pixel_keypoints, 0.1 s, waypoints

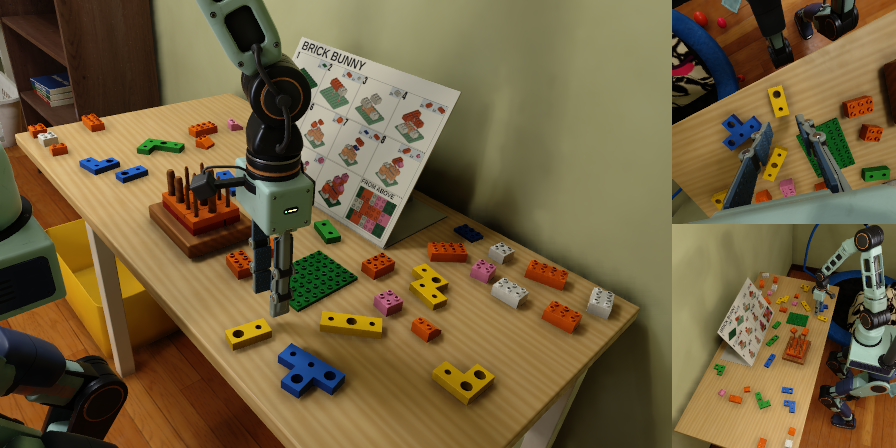R -89 89 720, -8 84 53, -52 -50 70, 43. Base. Camera 539, 7 -84 -53

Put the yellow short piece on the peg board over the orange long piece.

R435494507444624505424585505 B500500500
